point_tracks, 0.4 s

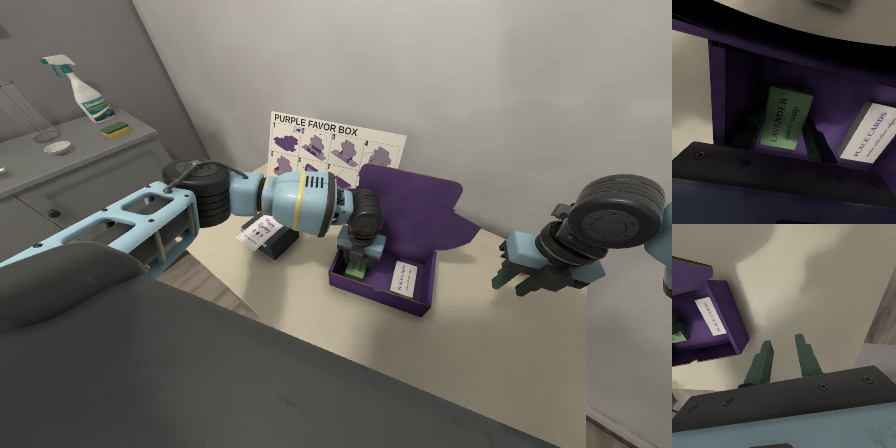R 334 118 430, -1 64 76, 94 27 -21, 32. L 63 109 628, 1 64 77, 93 27 -23, 54. Base. Head 20 50. Camera 573, 0 -64 -77
0: (556.9, 250.1, 0.339)
1: (494.2, 280.3, 0.436)
2: (523.9, 289.0, 0.425)
10: (360.8, 236.2, 0.536)
11: (370.1, 265.8, 0.620)
12: (344.9, 257.7, 0.637)
base: (0.000, 0.000, 0.000)
head: (0.351, 0.872)

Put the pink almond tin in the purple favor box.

0: (559.3, 236.5, 0.368)
1: (502.3, 275.8, 0.454)
2: (532.4, 273.1, 0.456)
10: (361.6, 230.2, 0.518)
11: (373.4, 262.3, 0.600)
12: (343.0, 252.6, 0.620)
